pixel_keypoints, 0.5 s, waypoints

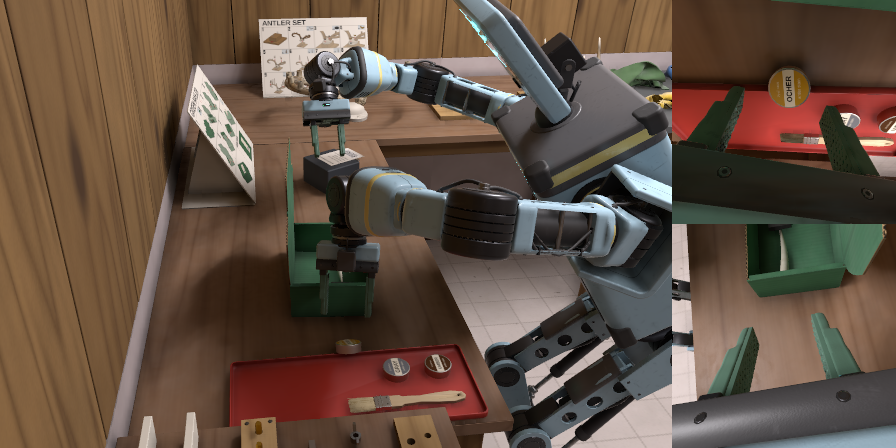R -15 -172 1525, 9 97 -21, -99 7 -12, 48. L 19 155 1183, -4 99 12, 99 5 -11, 68. Base. Camera 791, 1 -87 -49

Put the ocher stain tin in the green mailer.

R488319500 L510533502534629505486631493
